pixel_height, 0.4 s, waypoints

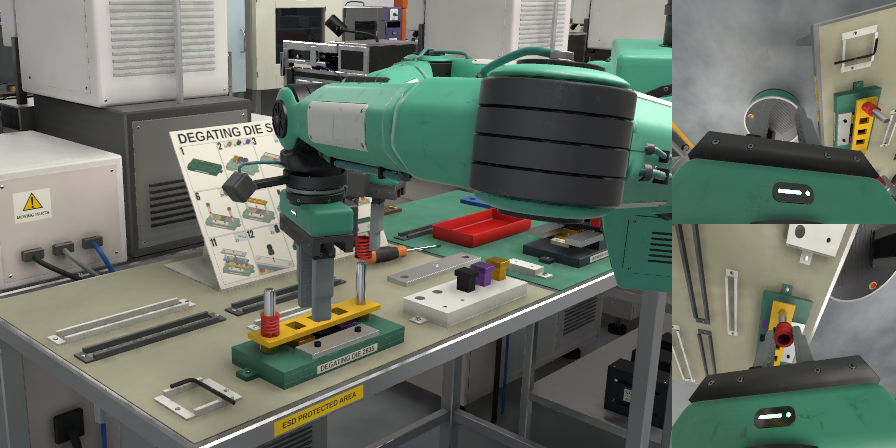R 46 368 1237, -1 100 0, 92 1 -40, 26. L -20 342 903, 0 100 0, -36 0 93, 35. Base. Camera 522, 0 27 96, 100 -1 0

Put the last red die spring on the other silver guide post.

R361254130500500500475 L314302180 B500500500
